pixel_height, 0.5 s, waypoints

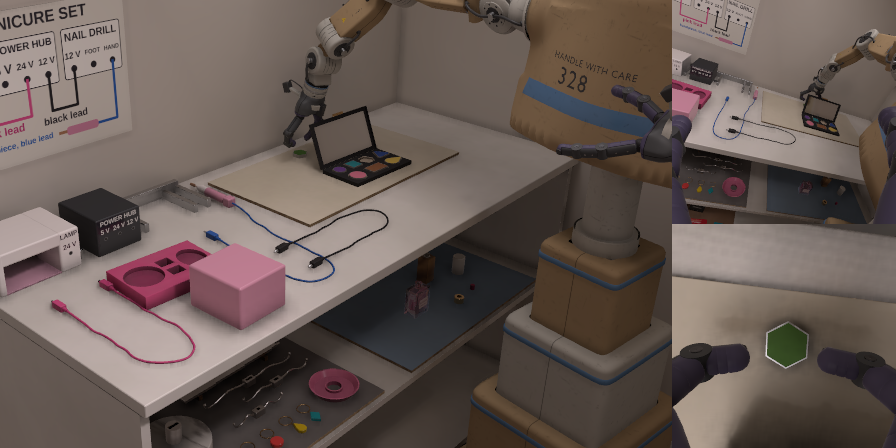R -69 804 2061, -24 96 17, 58 1 81, 42, tips 0 -30 130, 0 29 130. L 387 423 1209, -70 7 71, 64 -38 66, 126, tips 0 75 146, 0 -74 147. Base. Camera 845, 1 45 90, 100 -3 0

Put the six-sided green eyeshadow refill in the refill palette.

R298153012500502499501i500500500 L593119422500500500500 B500500500
